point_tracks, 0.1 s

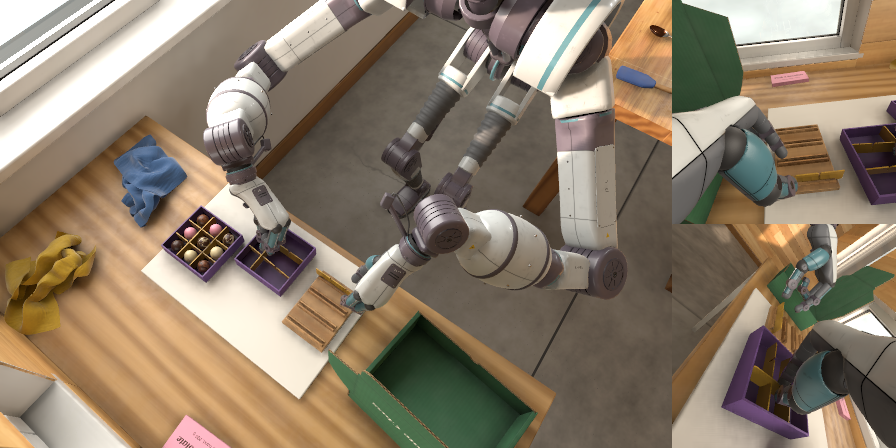R -157 51 1086, -15 75 64, 70 54 -46, 0, tips 21 51 153, 25 68 155, 9 56 78. L 35 136 1003, -39 25 89, 43 -80 41, 16, tips 21 -32 153, 23 -84 155, 9 -54 93. Base. Camera 1038, 0 -46 -89
0: (269.3, 204.7, 1.008)
1: (263.1, 243.1, 1.090)
2: (268.7, 248.0, 1.081)
3: (0.021, 0.051, 0.153)
4: (0.025, 0.068, 0.155)
5: (0.009, 0.056, 0.078)
10: (378.6, 279.6, 0.896)
11: (355.1, 280.2, 1.010)
12: (348.0, 295.2, 0.995)
13: (0.021, -0.032, 0.153)
14: (0.023, -0.084, 0.155)
15: (0.009, -0.054, 0.093)
base: (0.000, 0.000, 0.000)

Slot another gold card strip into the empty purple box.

0: (269.6, 206.0, 1.013)
1: (263.5, 244.1, 1.095)
2: (269.1, 249.0, 1.086)
3: (0.023, 0.059, 0.151)
4: (0.026, 0.058, 0.151)
10: (378.6, 279.7, 0.896)
11: (355.1, 280.2, 1.010)
12: (348.0, 295.2, 0.995)
